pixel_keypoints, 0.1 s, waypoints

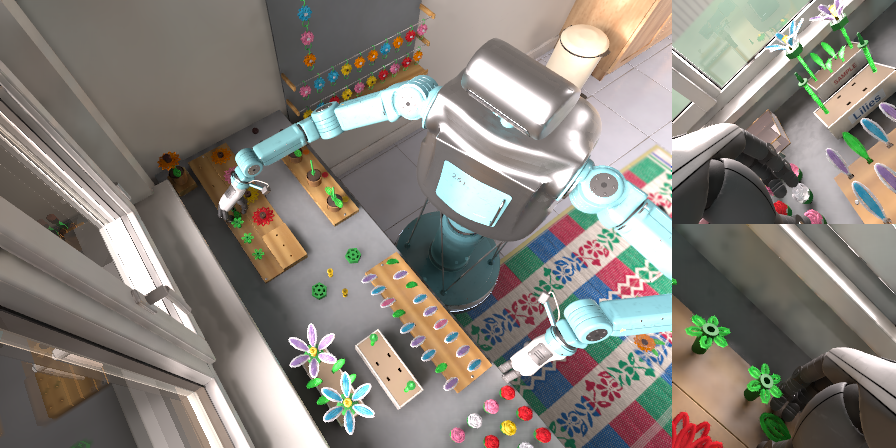R -335 -32 1414, 4 47 88, -82 51 -24, 31, tips 15 24 124, 24 69 126, 6 69 125. L 422 334 990, 3 47 88, 79 -55 26, 28, tips 15 -25 124, 24 -68 126, 6 -68 125. Base. Camera 1248, -3 -47 -88

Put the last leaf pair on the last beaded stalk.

R392458501410478502394491500t500498500i500502500m501502500 L694693500683697501667718499t500501500i500500500m500499500 B500500500
